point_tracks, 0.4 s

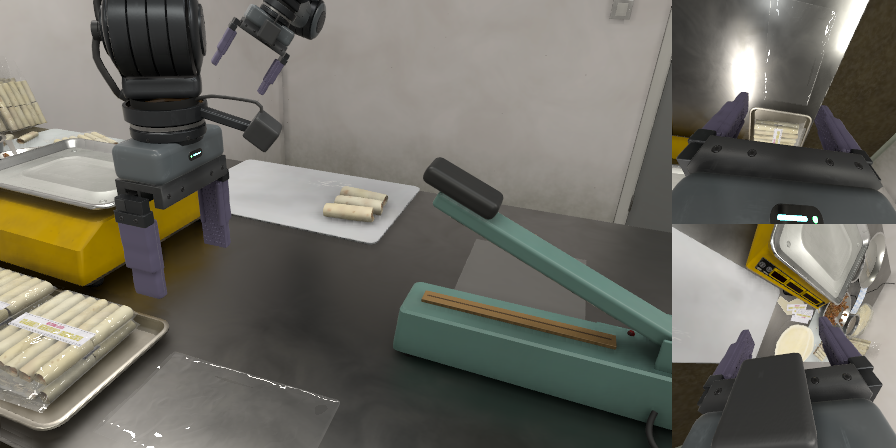R -188 -296 1007, -56 80 21, -78 -43 -45, 94. L -147 32 502, -1 90 43, -38 40 -84, 94. Base. Camera 433, 1 -90 -43
0: (271.7, 18.7, 0.981)
1: (263.8, 88.5, 1.032)
2: (213.5, 56.1, 0.981)
10: (169.0, 136.1, 0.450)
11: (145.3, 284.2, 0.454)
12: (218.0, 231.3, 0.550)
base: (0.000, 0.000, 0.000)

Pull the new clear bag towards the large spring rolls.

0: (272.7, 42.2, 0.999)
1: (264.9, 109.7, 1.051)
2: (215.6, 78.9, 1.000)
10: (175.2, 181.6, 0.469)
11: (152.3, 323.4, 0.473)
12: (221.5, 265.7, 0.568)
